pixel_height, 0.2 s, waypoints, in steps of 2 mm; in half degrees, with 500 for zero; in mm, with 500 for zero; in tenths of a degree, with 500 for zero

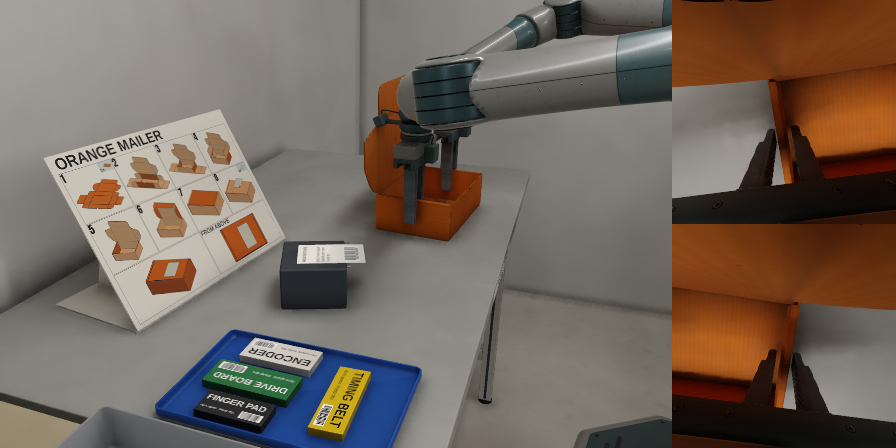R 270 467 1436, 0 100 0, 45 0 89, 24. L 159 467 1219, 0 100 0, 45 0 89, 24. Base. Camera 1292, 0 37 93, 100 1 0

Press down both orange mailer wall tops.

R449161440 L413190439 B500500500
